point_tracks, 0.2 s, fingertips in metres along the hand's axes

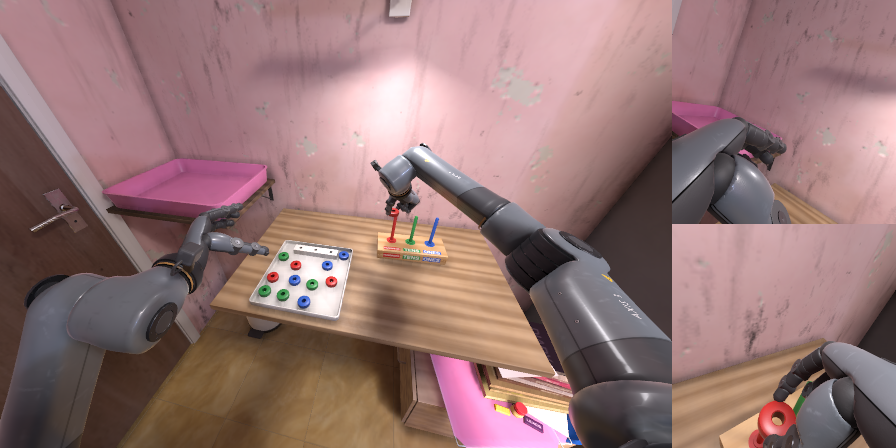R 202 -49 772, -19 58 79, 90 -22 38, 19, tips 15 22 123, 26 70 125, 6 45 63, -14 43 56. L -178 12 452, 59 -6 81, 63 66 -41, 96, tips 17 13 122, 29 -106 124, 6 -107 125, -18 -107 121. Camera 603, 0 -82 -58
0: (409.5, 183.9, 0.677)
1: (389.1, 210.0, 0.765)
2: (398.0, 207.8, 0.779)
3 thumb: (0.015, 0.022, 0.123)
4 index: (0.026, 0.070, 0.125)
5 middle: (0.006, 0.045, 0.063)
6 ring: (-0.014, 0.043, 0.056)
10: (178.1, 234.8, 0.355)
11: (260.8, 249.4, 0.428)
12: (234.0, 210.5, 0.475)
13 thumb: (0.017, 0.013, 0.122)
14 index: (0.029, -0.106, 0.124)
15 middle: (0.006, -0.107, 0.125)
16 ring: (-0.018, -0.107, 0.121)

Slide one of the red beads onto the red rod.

0: (411.6, 182.6, 0.689)
1: (393.8, 207.7, 0.782)
2: (399.5, 206.6, 0.789)
3 thumb: (0.020, 0.042, 0.118)
4 index: (0.024, 0.051, 0.119)
6 ring: (-0.013, 0.043, 0.056)
10: (178.1, 234.8, 0.355)
11: (260.9, 249.4, 0.428)
12: (234.0, 210.5, 0.475)
